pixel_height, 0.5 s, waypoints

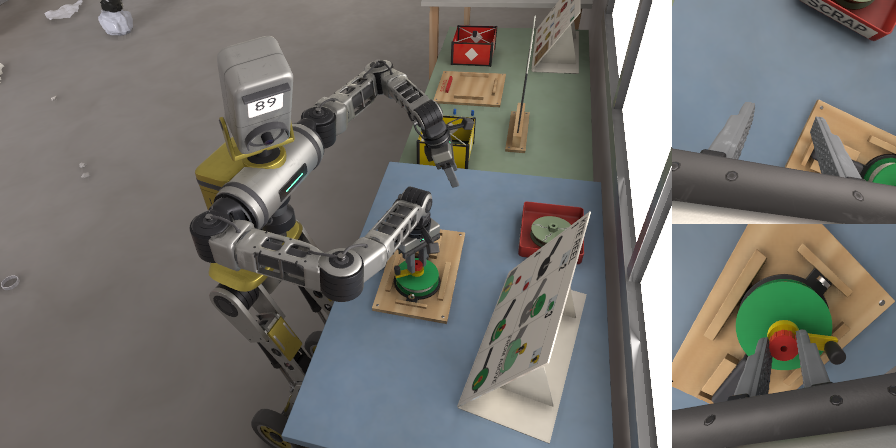R 96 1037 963, 0 100 0, -83 0 -55, 26. L 224 956 1212, 34 94 -3, -9 0 -100, 59. Base. Camera 1118, -7 67 74, 99 11 0

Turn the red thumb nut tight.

R416263081500628500474 L453174161500502500500 B500500500
